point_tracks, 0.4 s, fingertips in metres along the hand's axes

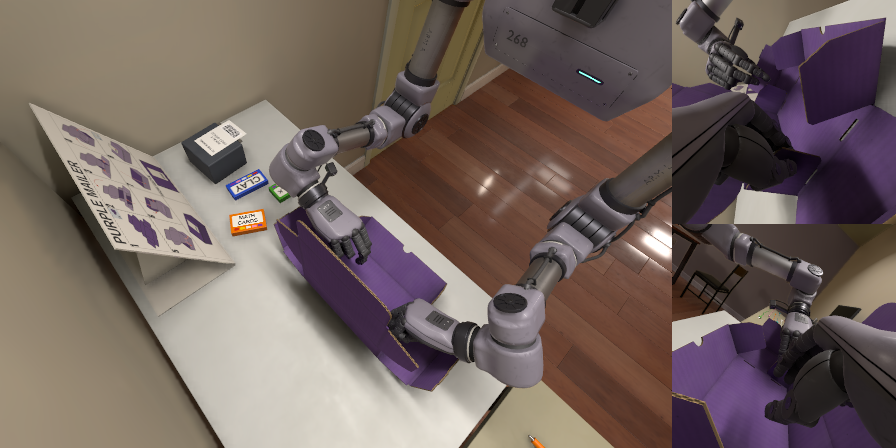R 43 61 723, 28 78 56, 62 29 -73, 28, tips 13 19 126, 22 63 125, 5 63 125, -11 40 66, -27 38 60. L 126 216 688, -49 54 69, 57 79 -22, 0, tips 15 -40 124, 21 -53 125, 5 -53 124, -12 -43 55, -28 -40 51. Base. Camera 746, 4 -52 -85
0: (339.5, 206.0, 0.656)
1: (347.8, 248.1, 0.740)
2: (363.1, 256.2, 0.705)
3 thumb: (0.013, 0.019, 0.126)
4 index: (0.022, 0.063, 0.125)
5 middle: (0.005, 0.063, 0.125)
6 ring: (-0.011, 0.040, 0.066)
7 little: (-0.027, 0.038, 0.060)
10: (439.9, 309.1, 0.606)
11: (401.1, 335.4, 0.686)
12: (395.1, 326.8, 0.690)
13 thumb: (0.015, -0.040, 0.124)
14 index: (0.021, -0.053, 0.125)
15 middle: (0.005, -0.053, 0.124)
16 ring: (-0.012, -0.043, 0.055)
17 little: (-0.028, -0.040, 0.051)
base: (0.000, 0.000, 0.000)

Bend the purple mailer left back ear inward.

0: (350.9, 175.7, 0.654)
1: (347.9, 221.9, 0.738)
2: (361.7, 230.1, 0.711)
3 thumb: (0.015, 0.028, 0.124)
4 index: (0.022, 0.065, 0.125)
5 middle: (0.005, 0.066, 0.125)
6 ring: (-0.011, 0.041, 0.066)
7 little: (-0.027, 0.037, 0.059)
10: (439.5, 309.8, 0.608)
11: (401.1, 335.8, 0.689)
12: (395.1, 327.2, 0.693)
13 thumb: (0.018, -0.051, 0.120)
14 index: (0.021, -0.048, 0.123)
15 middle: (0.005, -0.047, 0.122)
17 little: (-0.027, -0.040, 0.051)
